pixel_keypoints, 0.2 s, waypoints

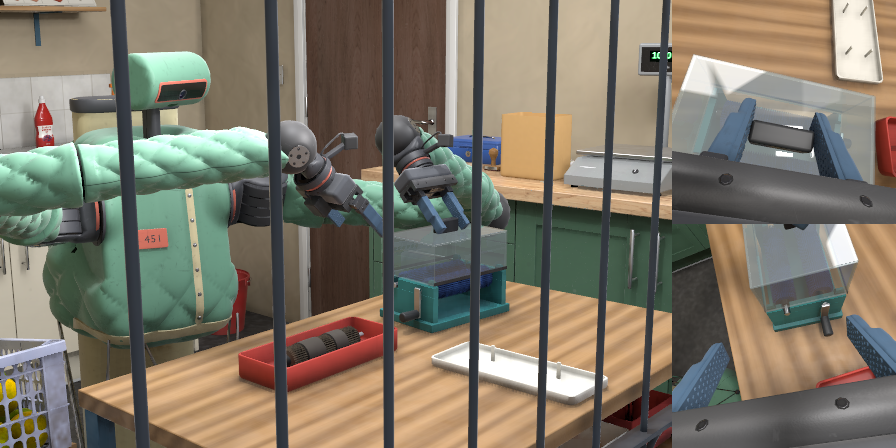R 40 0 1659, 56 60 57, 63 15 -76, 110. L 213 0 1744, 45 80 -39, -78 13 -62, 52. Base. Camera 522, -1 -98 -20

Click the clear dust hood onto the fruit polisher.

R484435500 L582431501601510503624504499 B500500500
